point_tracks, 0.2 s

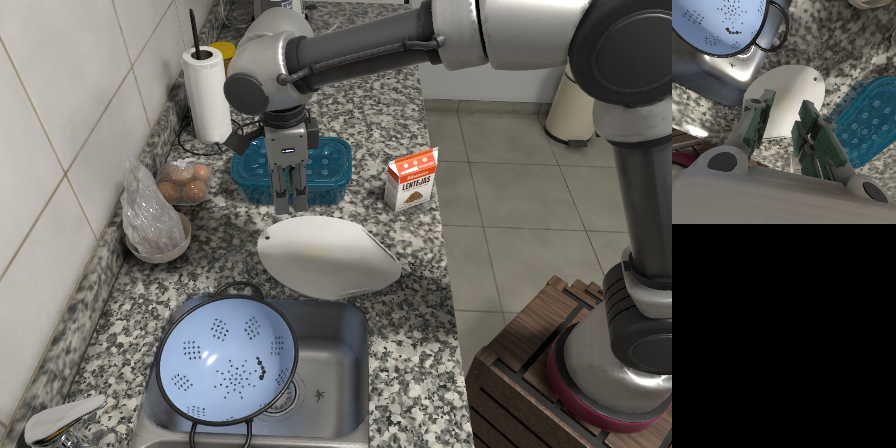R -75 -49 813, -1 69 72, -21 -71 67, 34. Camera 732, 2 -69 -72
0: (282.9, 130.8, 0.726)
1: (290.3, 204.1, 0.795)
2: (285.4, 181.4, 0.831)

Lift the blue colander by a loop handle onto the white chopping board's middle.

0: (256.1, 154.9, 0.728)
1: (263.3, 226.6, 0.796)
2: (263.0, 202.7, 0.833)
